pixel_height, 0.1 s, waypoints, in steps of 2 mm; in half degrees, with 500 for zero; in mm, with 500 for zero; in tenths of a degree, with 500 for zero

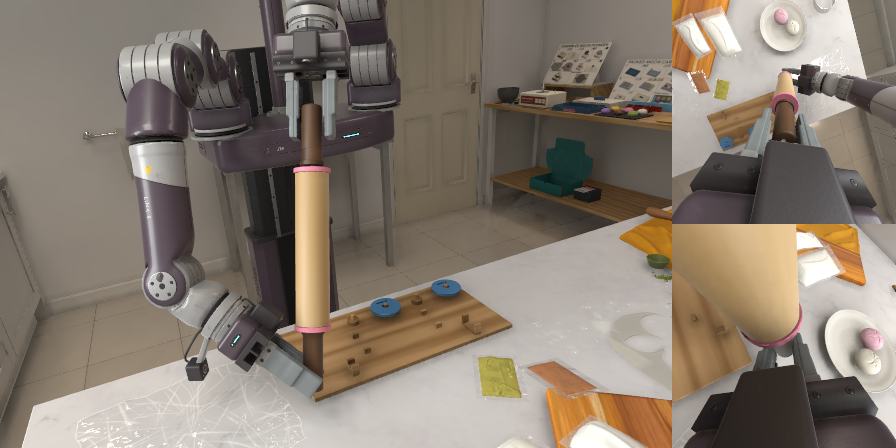R -70 408 475, 76 60 -24, 1 -38 -92, 26. L -40 105 602, -7 92 -39, -99 -3 12, 36. Base. Camera 1387, -3 37 93, 100 9 0

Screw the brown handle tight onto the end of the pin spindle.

R309377490501501500474 L312129641508406540500 B500500500
